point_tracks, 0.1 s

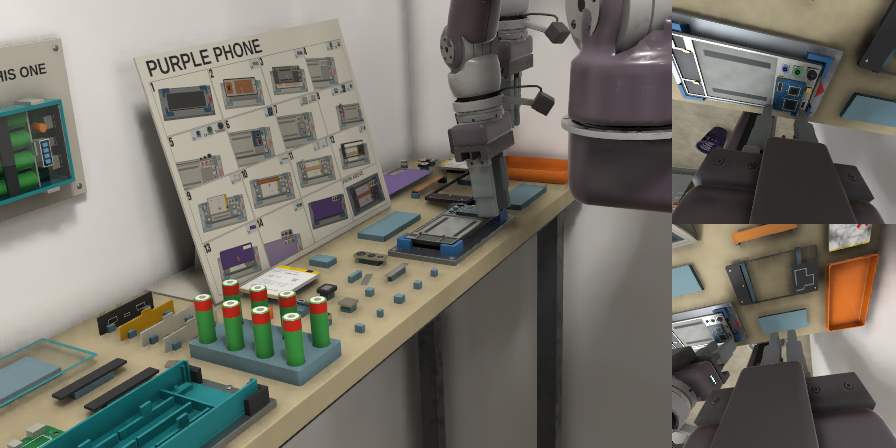R 265 -163 1302, 8 95 30, 56 -29 78, 12. L 222 -29 1186, 19 95 24, 54 -30 78, 33. Base. Camera 394, -7 -95 -31
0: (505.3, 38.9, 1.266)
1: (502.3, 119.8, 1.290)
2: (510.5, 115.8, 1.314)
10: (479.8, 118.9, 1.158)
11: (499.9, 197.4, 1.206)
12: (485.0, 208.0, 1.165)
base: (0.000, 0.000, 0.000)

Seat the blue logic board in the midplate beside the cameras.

0: (505.3, 39.0, 1.266)
1: (502.4, 119.9, 1.290)
2: (510.6, 115.8, 1.314)
10: (480.8, 120.1, 1.158)
11: (499.8, 199.3, 1.203)
12: (487.2, 208.4, 1.168)
